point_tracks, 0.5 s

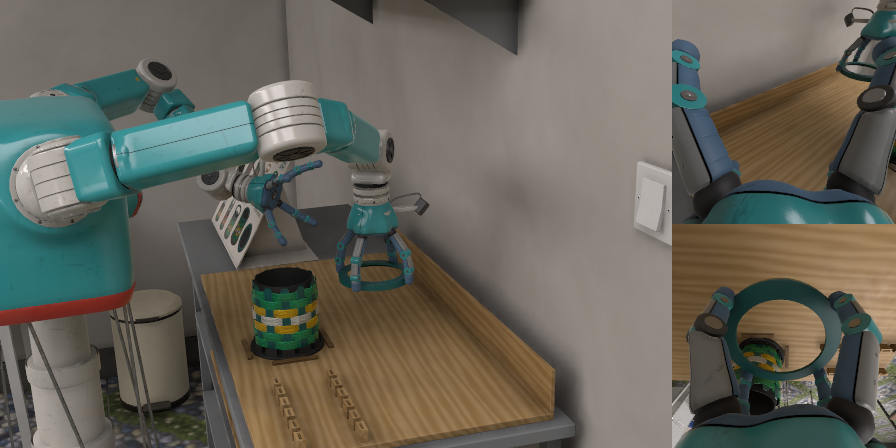R 66 82 1520, 5 95 30, -51 28 -81, 118, tips 0 -69 124, 64 0 124, 0 62 124, -66 0 123. L -61 -43 1814, 90 22 -38, -25 -46 -85, 126, tips 0 94 109, 92 0 111, 0 -94 110, -95 0 109. Base. Camera 1492, -4 -96 -29
0: (370.8, 203.6, 1.484)
1: (392.2, 258.6, 1.576)
2: (353.7, 284.8, 1.464)
3: (0.000, -0.069, 0.124)
4: (0.064, 0.000, 0.124)
5: (0.000, 0.062, 0.124)
6: (-0.066, 0.000, 0.123)
10: (254.3, 189.6, 1.860)
11: (295.0, 184.1, 1.752)
12: (314.7, 218.6, 1.876)
13: (0.000, 0.094, 0.109)
14: (0.092, 0.000, 0.111)
15: (0.000, -0.094, 0.110)
16: (-0.095, 0.000, 0.109)
base: (0.000, 0.000, 0.000)

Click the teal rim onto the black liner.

0: (311.3, 185.2, 1.492)
1: (333.4, 242.5, 1.577)
2: (295.4, 264.2, 1.477)
3: (0.000, -0.042, 0.127)
4: (0.016, -0.001, 0.120)
5: (-0.001, 0.015, 0.119)
6: (-0.013, -0.001, 0.119)
10: (254.2, 189.8, 1.859)
11: (294.9, 184.4, 1.752)
12: (314.6, 218.8, 1.876)
13: (0.000, 0.093, 0.109)
14: (0.094, 0.000, 0.109)
15: (0.000, -0.094, 0.109)
16: (-0.094, 0.000, 0.109)
